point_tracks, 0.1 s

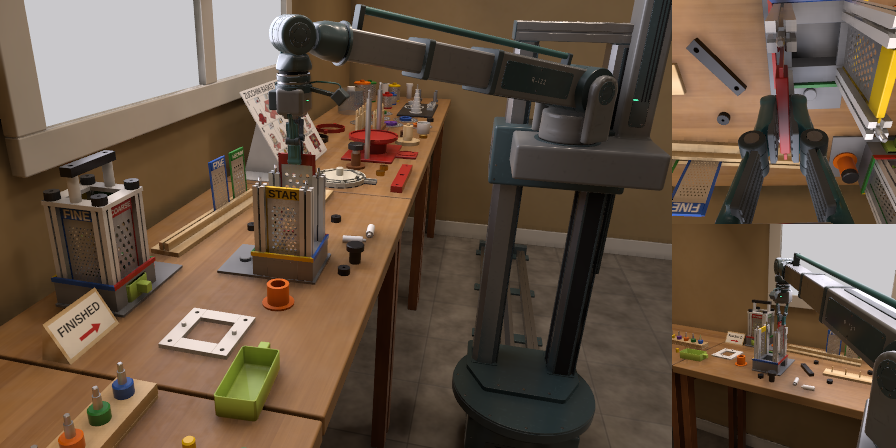R -79 -135 1095, 0 93 37, -23 36 -91, 7. Base. Camera 508, 2 -93 -37
0: (293.2, 93.3, 1.050)
1: (296.8, 153.2, 1.107)
2: (292.8, 156.6, 1.083)
base: (0.000, 0.000, 0.000)

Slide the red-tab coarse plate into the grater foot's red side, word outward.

0: (293.4, 112.3, 1.064)
1: (296.5, 171.1, 1.117)
2: (293.6, 173.8, 1.099)
